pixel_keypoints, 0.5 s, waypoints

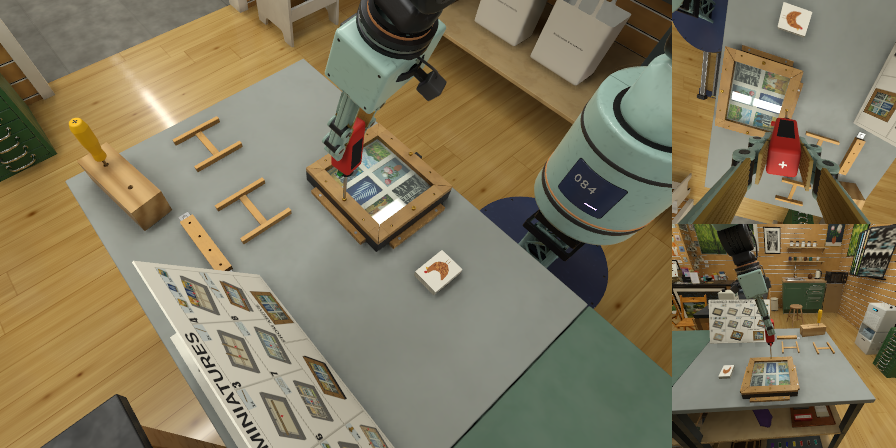R 18 -144 703, -20 33 92, -66 64 -38, 41. Base. Camera 1583, 1 -51 -86

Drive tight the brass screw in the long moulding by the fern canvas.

R529307511519360507499386512 B500500500
